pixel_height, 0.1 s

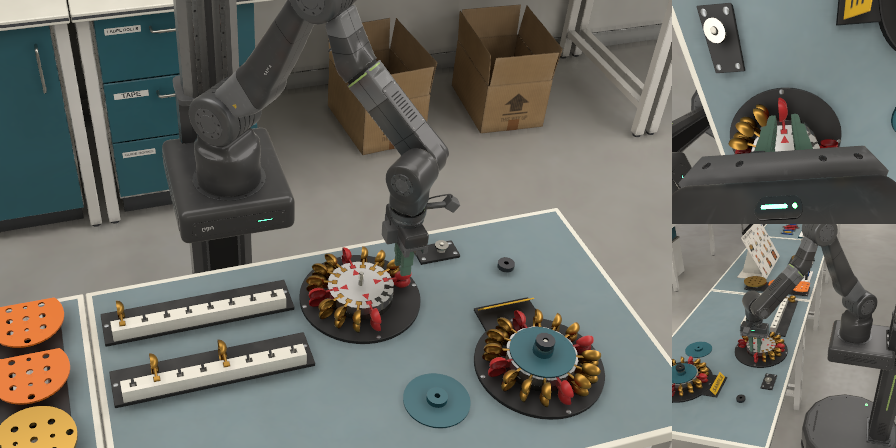R 173 1246 1328, 1 100 0, 31 0 -95, 21. Base. Camera 1313, 2 65 76, 100 -3 0

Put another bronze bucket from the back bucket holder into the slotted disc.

R384265081500485500500 B500500500
